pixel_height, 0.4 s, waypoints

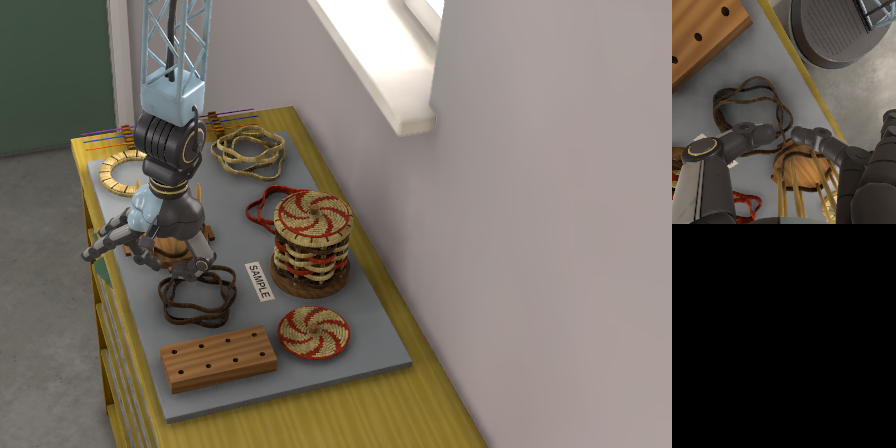R -196 1235 1303, -6 100 1, -95 -6 29, 18, tips 0 -23 158, 30 124 157, 0 19 160, -30 125 157. Base. Camera 1315, 4 65 76, 100 -7 0

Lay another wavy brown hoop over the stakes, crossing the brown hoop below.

R166287038501499500498t500501500i500501500m500500500r500501500 B500500500
